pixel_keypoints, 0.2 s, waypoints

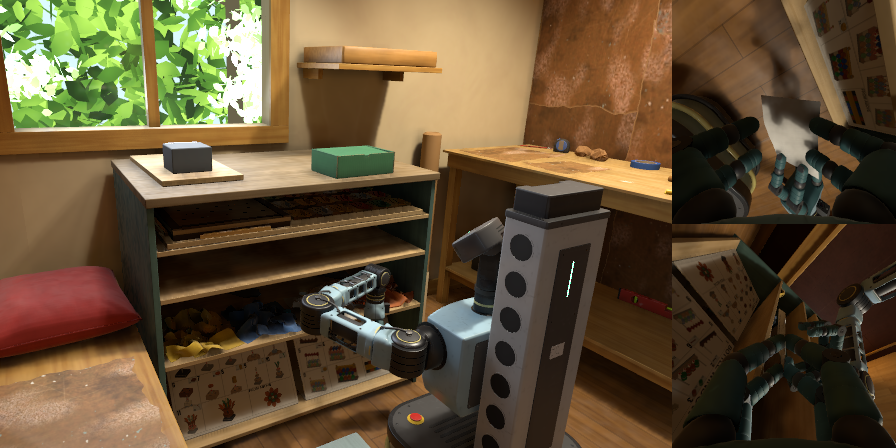R 189 399 1695, -95 -12 -29, 31 -51 -80, 0, tips 19 -4 131, 19 7 131, -19 4 130, -19 -7 130. L 121 375 1669, -4 95 30, -2 -30 95, 44, tips 19 30 114, 19 -30 114, -19 -30 114, -19 30 114. Base. Camera 1180, 4 -96 -29

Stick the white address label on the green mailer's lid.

R586678500554676500556673500t500516491i500475485m500478487r500521488 L537616502534656505536673499t500501500i500500500m500500500r500500500
